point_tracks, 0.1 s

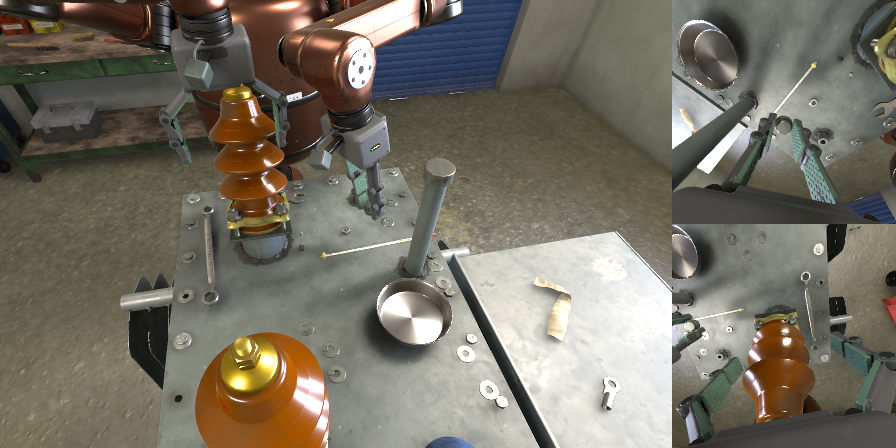R -163 -118 609, -1 68 73, -95 22 -21, 138. L 61 -38 685, 21 64 74, -58 -53 62, 28. Camera 594, 1 -68 -73
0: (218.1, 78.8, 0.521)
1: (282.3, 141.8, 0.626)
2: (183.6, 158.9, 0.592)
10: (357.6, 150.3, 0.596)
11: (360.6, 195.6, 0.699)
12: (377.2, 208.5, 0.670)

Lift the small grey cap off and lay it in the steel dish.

0: (217.8, 79.1, 0.521)
1: (282.1, 142.0, 0.625)
2: (183.4, 159.1, 0.592)
10: (357.9, 173.3, 0.555)
11: (375.6, 221.9, 0.645)
12: (378.6, 230.2, 0.630)
